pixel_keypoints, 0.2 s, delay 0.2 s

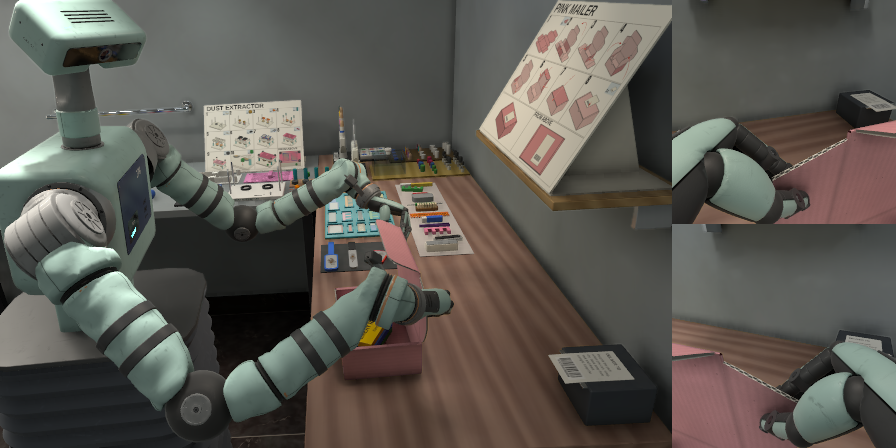R 159 149 957, -1 35 94, 100 -8 4, 0, tips 13 31 105, 18 43 106, 3 44 105. L 141 34 1225, 9 92 -39, -100 9 -4, 1, tips 13 -29 105, 18 -43 106, 3 -43 106. Base. Camera 688, -6 -92 -40

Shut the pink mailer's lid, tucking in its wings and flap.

R591602501580625502592624499t502518492i499487495m500495497 L548452499556522499562521501t502482492i499513494m501506496 B500500500
